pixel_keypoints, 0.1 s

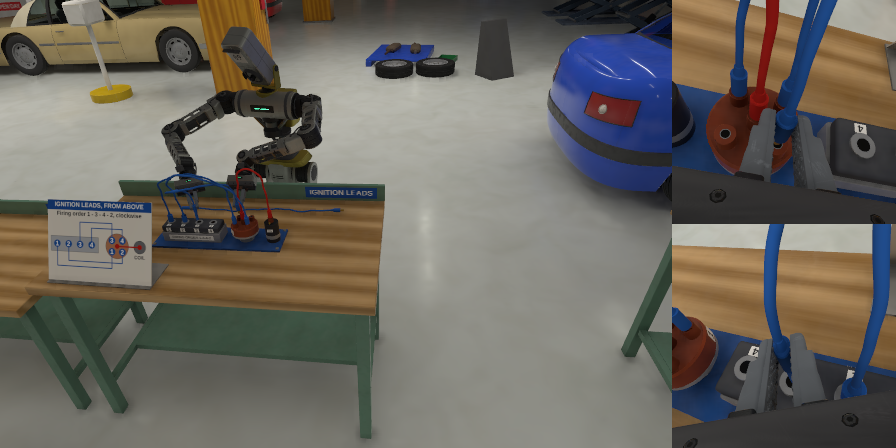R -564 -71 1721, 31 86 -40, -94 23 -25, 12. L -391 -78 1724, -7 93 -37, -99 -2 14, 15. Base. Camera 1013, -6 -83 -55

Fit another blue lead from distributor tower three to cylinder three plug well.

R354438504362474503357475504 L406432504400472503404472505 B500500500
